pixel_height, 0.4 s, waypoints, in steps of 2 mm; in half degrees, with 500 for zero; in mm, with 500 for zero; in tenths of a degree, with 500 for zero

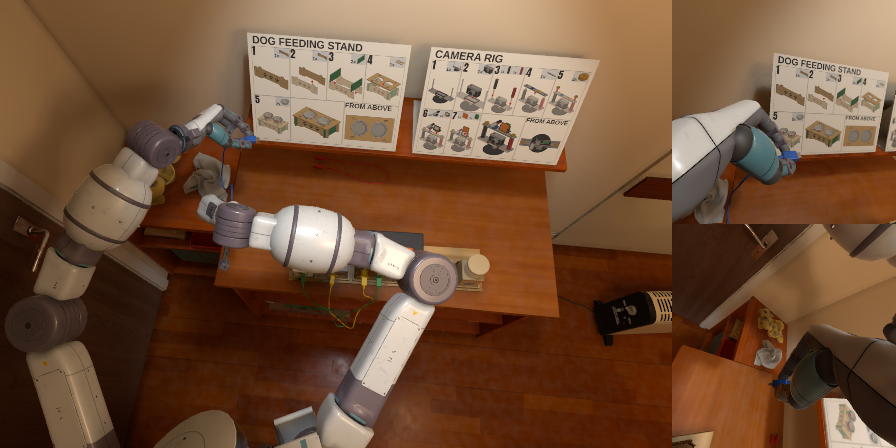R -268 1062 460, 23 90 36, -88 3 48, 0, tips 21 42 153, 25 68 155, 9 55 79. L -231 961 632, 66 75 0, 2 -1 -100, 2, tips 25 -42 153, 27 -74 155, 9 -56 79. Base. Camera 2181, 1 93 38, 100 -1 0

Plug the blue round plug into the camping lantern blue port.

R225215583458493518500t503512497i502488496m500500500 L240142596498504505498t502477492i502527488m500501501 B499500500
